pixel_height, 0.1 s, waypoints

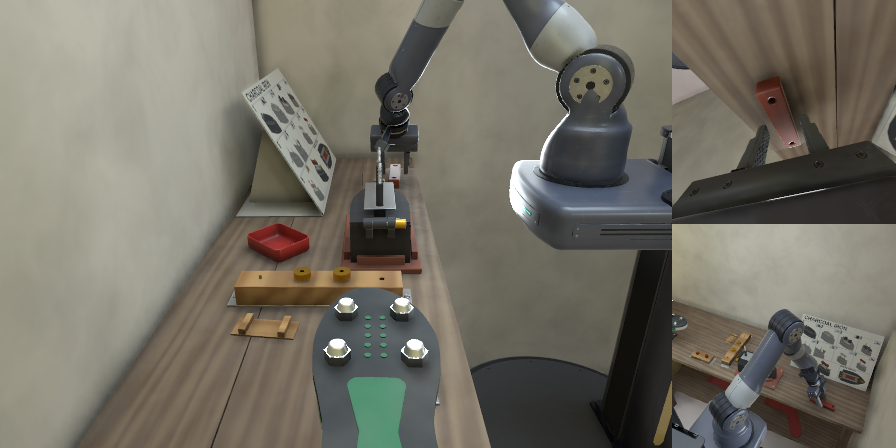R 134 378 1198, 6 91 41, -99 1 14, 45. Base. Camera 412, -1 40 92, 100 4 0

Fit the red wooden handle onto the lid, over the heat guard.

R394172020500500500497 B500500500
